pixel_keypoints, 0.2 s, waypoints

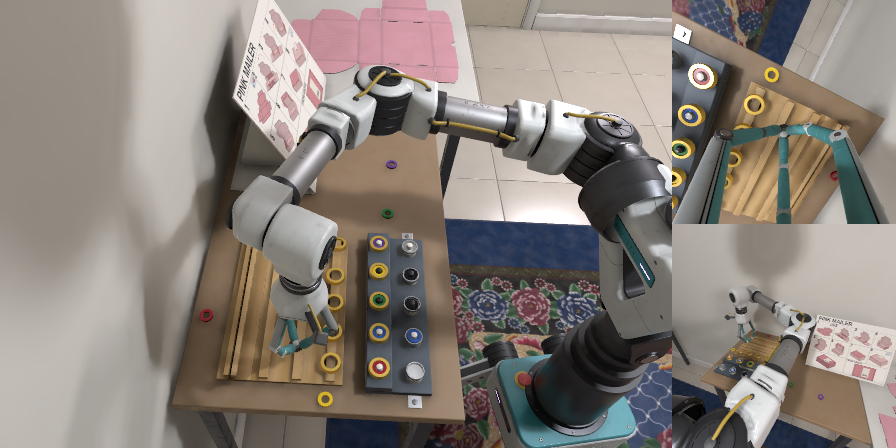R -68 202 912, -9 62 78, -99 -16 1, 9, tips 0 -12 199, 9 5 199, -9 5 199. Camera 907, 2 -62 -79

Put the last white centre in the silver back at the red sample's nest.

R515636491516688492504685493t500508498i493494497m509495497
